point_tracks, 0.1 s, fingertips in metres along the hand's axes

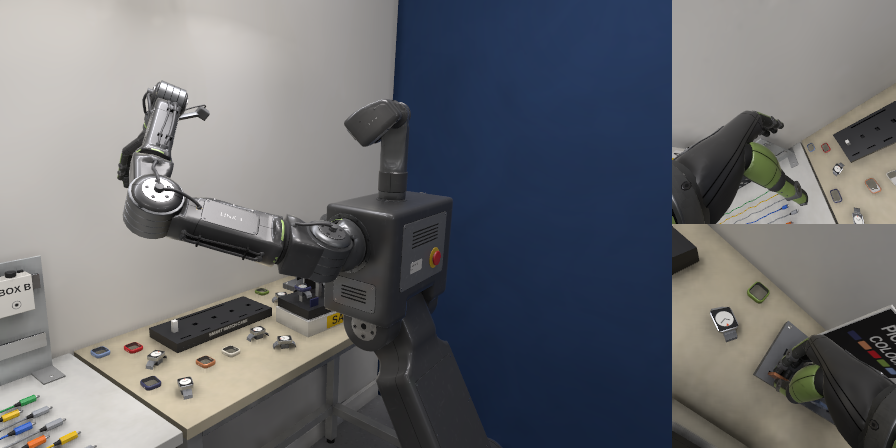R -83 208 1776, 18 98 7, -77 9 63, 2, tips 15 38 124, 24 55 126, 7 55 125, -10 40 63, -21 40 56. L -429 -89 1157, -3 97 23, 80 16 -58, 96, tips 15 12 123, 21 -106 124, 4 -106 125, -13 -107 122, -28 -104 102. Base. Camera 657, 3 -97 -23
0: (305.5, 248.3, 1.767)
1: (313.9, 281.1, 1.769)
2: (309.4, 281.2, 1.783)
3 thumb: (0.015, 0.038, 0.124)
4 index: (0.024, 0.055, 0.126)
5 middle: (0.007, 0.055, 0.125)
6 ring: (-0.010, 0.040, 0.063)
7 little: (-0.021, 0.040, 0.056)
10: (147.6, 132.5, 1.130)
11: (165.6, 187.8, 1.124)
12: (136.6, 182.0, 1.191)
13 thumb: (0.015, 0.012, 0.123)
14 index: (0.021, -0.106, 0.124)
15 middle: (0.004, -0.106, 0.125)
16 ring: (-0.013, -0.107, 0.122)
17 little: (-0.028, -0.104, 0.102)
base: (0.000, 0.000, 0.000)

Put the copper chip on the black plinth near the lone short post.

0: (305.6, 248.3, 1.767)
1: (313.9, 281.2, 1.770)
2: (309.7, 281.3, 1.782)
3 thumb: (0.016, 0.047, 0.121)
4 index: (0.023, 0.049, 0.123)
5 middle: (0.006, 0.051, 0.123)
6 ring: (-0.010, 0.040, 0.060)
7 little: (-0.021, 0.040, 0.054)
10: (147.6, 132.4, 1.129)
11: (165.6, 187.8, 1.123)
12: (136.6, 182.0, 1.191)
